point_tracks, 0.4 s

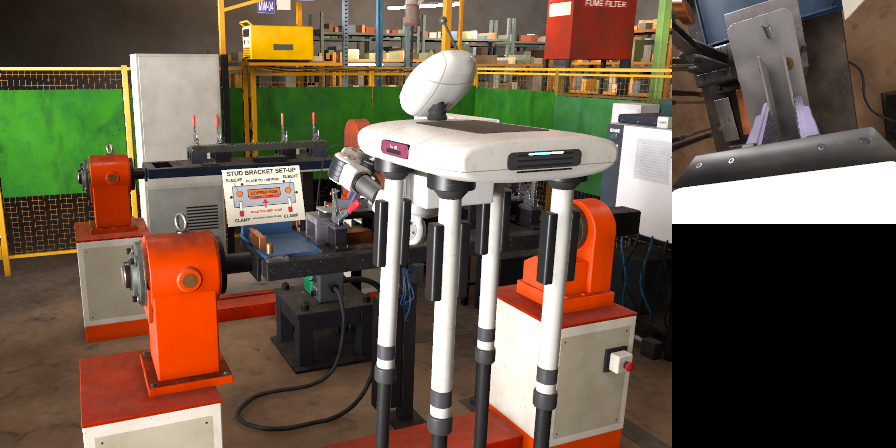R 53 -78 2384, -43 90 3, -39 -21 90, 30. Base. Camera 1602, 0 -97 -24
0: (363.4, 172.6, 2.381)
1: (352.1, 203.2, 2.361)
2: (346.6, 200.7, 2.406)
base: (0.000, 0.000, 0.000)

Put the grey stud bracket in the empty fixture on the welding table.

0: (363.0, 172.5, 2.382)
1: (350.2, 202.5, 2.376)
2: (348.0, 201.4, 2.395)
